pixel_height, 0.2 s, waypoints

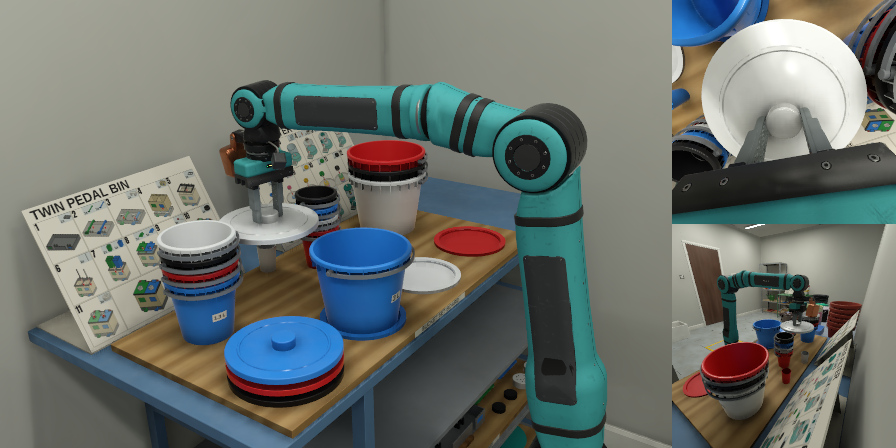R -161 516 1363, 0 100 0, -76 0 -65, 41. Camera 722, -2 37 93, 100 4 0

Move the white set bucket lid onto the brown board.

R270245132500492500487
